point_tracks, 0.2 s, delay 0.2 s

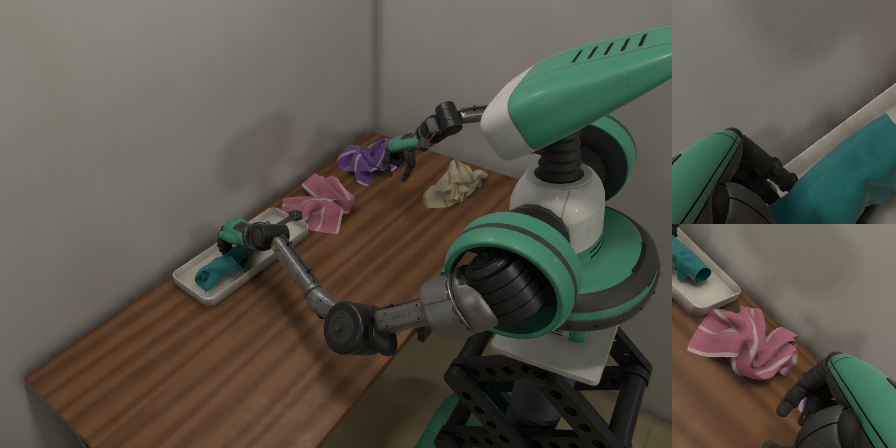R 163 -133 1409, -4 75 66, -87 -35 35, 13, tips 15 27 125, 16 66 125, 6 44 74, -10 40 66, -22 39 60. L -254 60 1368, -24 57 78, 70 66 -27, 28, tips 19 -12 126, 27 -55 127, 1 -53 128, -13 -53 122, -28 -50 110. Base. Camera 1708, -4 -78 -62
0: (401.4, 134.7, 1.331)
1: (401.6, 175.4, 1.403)
2: (390.4, 171.5, 1.415)
3: (0.015, 0.027, 0.125)
4: (0.016, 0.066, 0.125)
5: (0.006, 0.044, 0.074)
6: (-0.010, 0.040, 0.066)
7: (-0.022, 0.039, 0.060)
10: (241.9, 219.4, 1.274)
11: (243.0, 252.4, 1.362)
12: (231.1, 240.0, 1.375)
13: (0.019, -0.012, 0.126)
14: (0.027, -0.055, 0.127)
15: (0.001, -0.053, 0.128)
16: (-0.013, -0.053, 0.122)
17: (-0.028, -0.050, 0.110)
base: (0.000, 0.000, 0.000)

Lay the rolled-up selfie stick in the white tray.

0: (401.5, 134.7, 1.330)
1: (401.7, 175.3, 1.403)
2: (390.5, 171.5, 1.415)
4: (0.015, 0.066, 0.125)
7: (-0.021, 0.040, 0.059)
10: (243.6, 223.1, 1.279)
11: (242.7, 253.8, 1.368)
12: (234.6, 245.3, 1.377)
13: (0.019, -0.056, 0.114)
14: (0.019, -0.034, 0.118)
15: (0.004, -0.040, 0.121)
16: (-0.012, -0.049, 0.120)
17: (-0.028, -0.050, 0.109)
